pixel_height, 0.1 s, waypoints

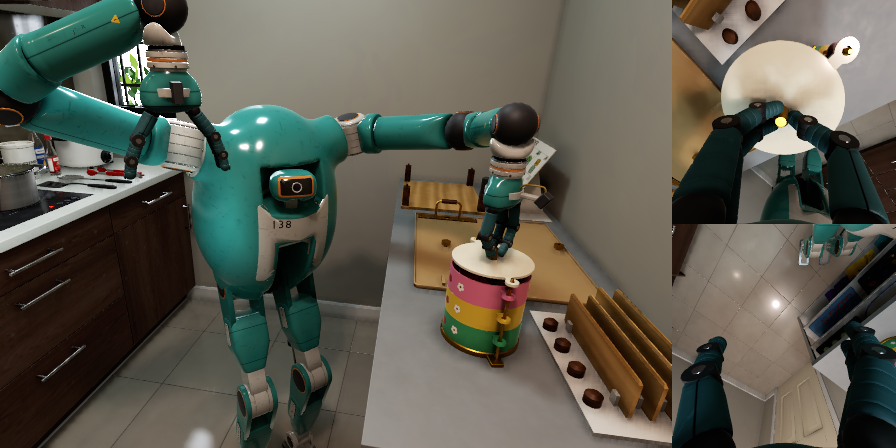R -256 162 672, 0 100 0, 83 0 55, 126, tips 0 -75 146, 12 74 147, -12 74 147. L 312 320 719, 3 100 4, -75 5 -66, 5, tips 0 12 145, 12 -8 146, -12 -13 147. Base. Camera 519, 1 36 93, 100 -3 0

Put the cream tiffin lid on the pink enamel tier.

R178164357500500499500 L492251191500500501495t500479489i500513494m500520491 B500500500
